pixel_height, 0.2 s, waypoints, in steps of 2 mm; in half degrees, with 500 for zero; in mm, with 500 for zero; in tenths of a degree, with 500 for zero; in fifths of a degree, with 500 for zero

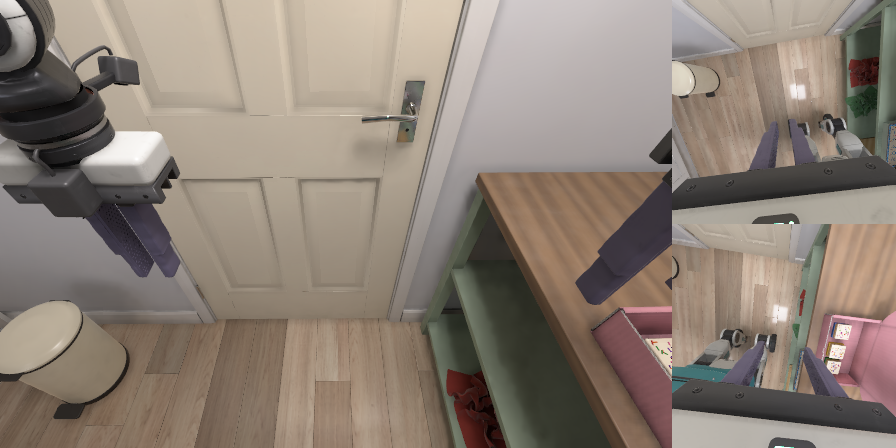R 269 233 150, 0 100 0, 100 0 0, 72. L -219 304 228, 0 100 0, 100 0 0, 22. Base. Head 0 46. Camera 1342, 0 72 70, 100 0 0

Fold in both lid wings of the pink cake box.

R641285555500500500500 L155263519500500500500 B558500501
